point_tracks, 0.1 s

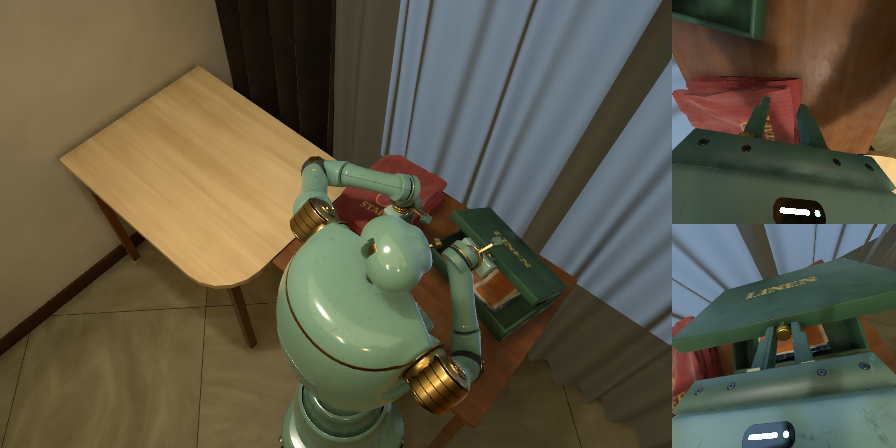R 442 97 1574, 58 4 81, 55 71 -43, 21. L 204 3 1678, 7 49 87, -83 51 -22, 38. Base. Camera 1615, 2 -54 -84
0: (471.2, 256.6, 1.477)
1: (482.0, 251.0, 1.583)
2: (491.6, 261.5, 1.565)
10: (402.1, 203.9, 1.573)
11: (393.2, 228.8, 1.671)
12: (408.2, 219.2, 1.684)
base: (0.000, 0.000, 0.000)

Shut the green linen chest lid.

0: (465.0, 264.7, 1.496)
1: (475.6, 260.2, 1.603)
2: (484.3, 269.9, 1.586)
10: (402.4, 203.9, 1.574)
11: (393.4, 228.9, 1.671)
12: (408.4, 219.2, 1.684)
